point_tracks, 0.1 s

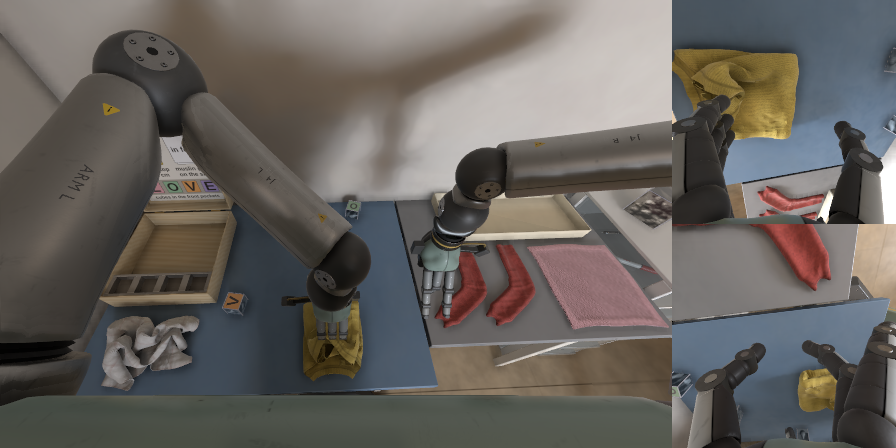R 215 120 611, 0 62 79, 0 79 -62, 42, tips 0 -31 145, 23 99 132, 0 29 146, -23 101 131. L -10 190 594, -1 42 91, -3 -91 42, 120, tips 0 70 145, 23 -68 147, 0 -67 147, -23 -68 147. Base. Head 0 52. Camera 1507, 0 -61 -79
0: (439.8, 245.4, 0.516)
1: (421.0, 261.3, 0.630)
2: (426.6, 284.5, 0.591)
3: (0.000, -0.031, 0.145)
4: (0.023, 0.099, 0.132)
5: (0.000, 0.029, 0.146)
6: (-0.023, 0.101, 0.131)
10: (330.8, 295.4, 0.485)
11: (330.3, 273.9, 0.623)
12: (331.4, 335.7, 0.565)
13: (0.000, 0.070, 0.145)
14: (0.023, -0.068, 0.147)
15: (0.000, -0.067, 0.147)
16: (-0.023, -0.068, 0.147)
base: (0.000, 0.000, 0.000)
head: (0.000, 0.909)

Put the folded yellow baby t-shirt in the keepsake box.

0: (440.2, 245.6, 0.516)
1: (421.4, 261.4, 0.629)
2: (426.9, 284.6, 0.591)
3: (0.000, -0.030, 0.144)
4: (0.023, 0.102, 0.129)
6: (-0.023, 0.103, 0.129)
10: (330.9, 288.4, 0.495)
11: (330.8, 274.2, 0.632)
12: (331.9, 330.8, 0.569)
13: (0.000, 0.063, 0.145)
14: (0.023, -0.064, 0.147)
15: (0.000, -0.063, 0.147)
16: (-0.023, -0.064, 0.147)
head: (0.000, 0.910)
